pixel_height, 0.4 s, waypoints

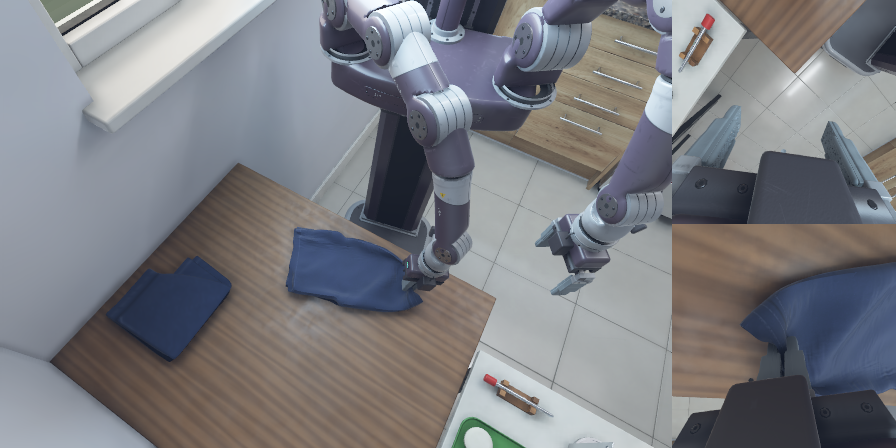R 212 927 367, -21 98 0, -98 -21 4, 8. L 449 696 319, 0 100 0, -3 0 100, 94. Base. Camera 957, 2 86 51, 100 -3 0

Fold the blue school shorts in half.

R405278064500500495497 L551265262 B500500500
